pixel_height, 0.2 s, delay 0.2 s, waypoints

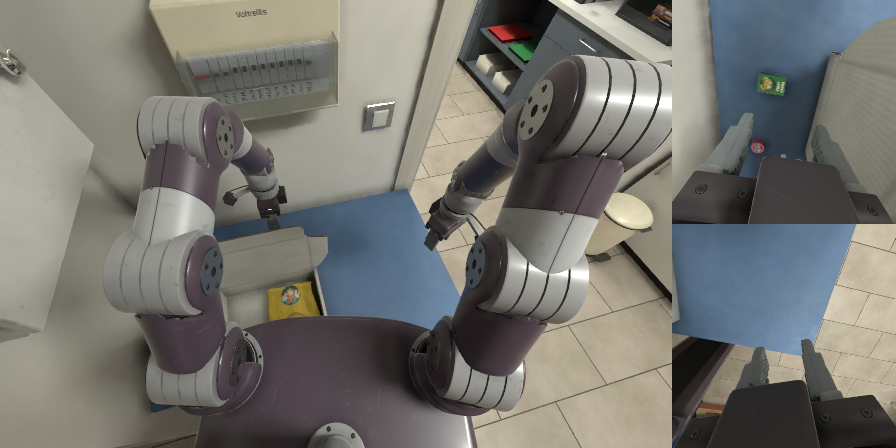R 252 628 348, 0 100 0, 80 0 60, 40. L -173 681 445, 0 100 -1, 20 -1 -98, 69. Base. Head 0 58. Camera 916, 0 85 53, 100 0 0

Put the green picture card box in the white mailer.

R436238288500500501500 L276226158501500500511 B501500500 E497499
